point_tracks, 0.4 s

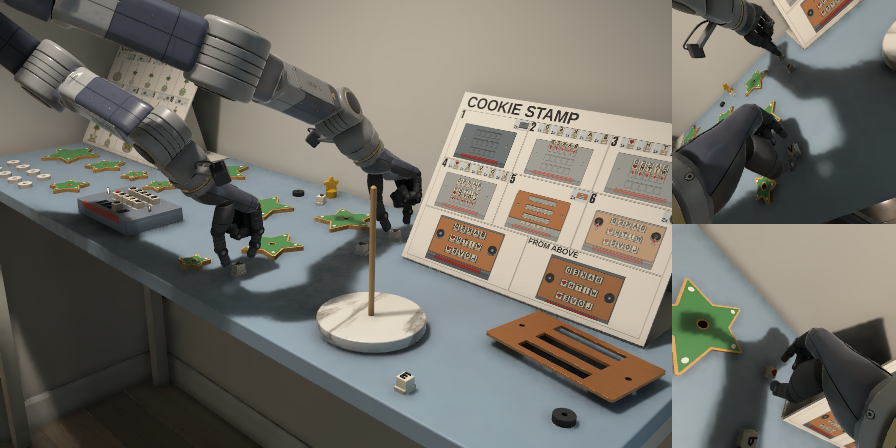R 108 -7 1289, 16 97 16, 74 -23 63, 21, tips 15 22 125, 15 72 125, 6 43 74, -10 40 66, -21 39 59. L -155 47 1146, 0 94 35, -72 24 -65, 21, tips 15 -22 125, 15 -71 126, 6 -44 75, -10 -40 66, -21 -39 59. Base. Camera 473, 0 -94 -34
0: (385.3, 152.9, 1.271)
1: (387.5, 221.6, 1.277)
2: (403.2, 216.5, 1.302)
3: (0.015, 0.022, 0.125)
4: (0.015, 0.072, 0.125)
5: (0.006, 0.043, 0.074)
6: (-0.010, 0.040, 0.066)
7: (-0.021, 0.039, 0.059)
10: (234.2, 180.6, 1.104)
11: (227.4, 256.1, 1.133)
12: (247.9, 249.2, 1.159)
13: (0.015, -0.022, 0.125)
14: (0.015, -0.071, 0.126)
15: (0.006, -0.044, 0.075)
16: (-0.010, -0.040, 0.066)
17: (-0.021, -0.039, 0.059)
base: (0.000, 0.000, 0.000)

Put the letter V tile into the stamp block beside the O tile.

0: (384.7, 154.3, 1.271)
1: (387.3, 223.0, 1.277)
2: (403.1, 217.8, 1.302)
4: (0.015, 0.071, 0.125)
10: (234.4, 180.1, 1.104)
11: (227.9, 255.6, 1.132)
12: (248.2, 248.8, 1.159)
14: (0.014, -0.072, 0.126)
15: (0.006, -0.043, 0.074)
